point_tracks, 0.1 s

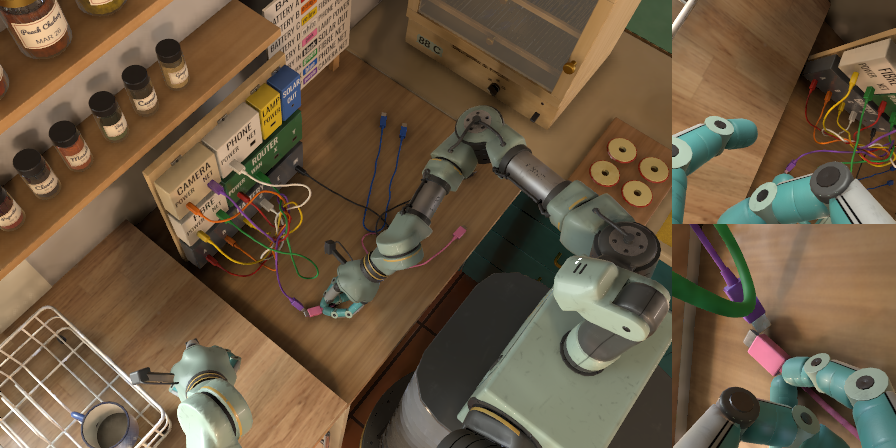R -22 175 1387, -61 55 56, 69 3 72, 12, tips 0 28 99, 7 3 144, -6 3 144. L -222 203 1051, -30 -17 94, -32 -91 -27, 41, tips 0 -29 102, 24 -14 147, -25 -14 146. Base. Camera 1333, 2 -45 -89
0: (360.5, 277.1, 1.319)
1: (319.0, 306.4, 1.375)
2: (329.8, 305.5, 1.398)
3: (0.000, 0.028, 0.099)
4: (0.007, 0.003, 0.144)
5: (-0.006, 0.003, 0.144)
10: (204.0, 379.9, 0.938)
11: (188.7, 333.5, 1.042)
12: (202.9, 366.3, 1.059)
13: (0.000, -0.029, 0.102)
14: (0.024, -0.014, 0.147)
15: (-0.025, -0.014, 0.146)
base: (0.000, 0.000, 0.000)

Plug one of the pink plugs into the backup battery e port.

0: (360.5, 276.1, 1.313)
1: (320.9, 305.3, 1.374)
2: (327.6, 304.8, 1.388)
4: (-0.001, 0.004, 0.140)
5: (0.002, 0.002, 0.140)
10: (204.0, 380.0, 0.938)
11: (188.7, 333.6, 1.042)
12: (202.9, 366.3, 1.059)
15: (-0.025, -0.015, 0.146)
